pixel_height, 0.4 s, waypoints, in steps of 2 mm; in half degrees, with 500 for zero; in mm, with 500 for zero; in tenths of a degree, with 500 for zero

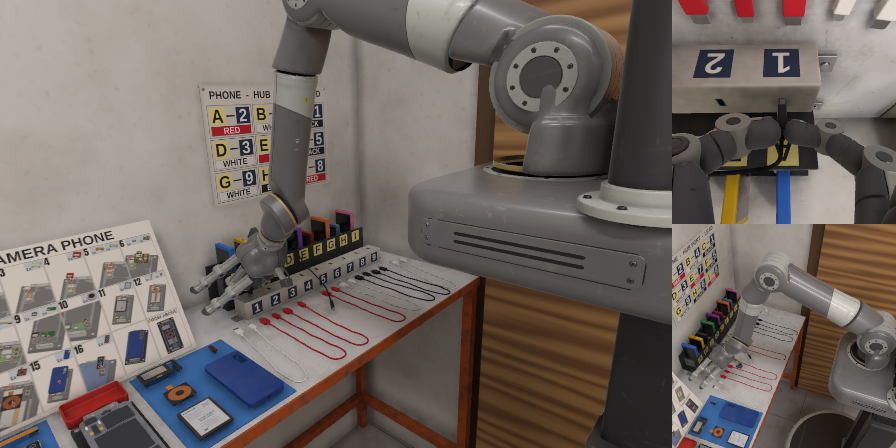R -233 417 938, -43 80 42, -73 -4 -68, 1, tips 0 -15 157, 30 124 158, 0 10 159, -30 126 156. Base. Camera 1267, -1 27 96, 100 4 0

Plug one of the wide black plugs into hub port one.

R248290420500500500499t500512493i500502498m500479487r500500500 B500500500
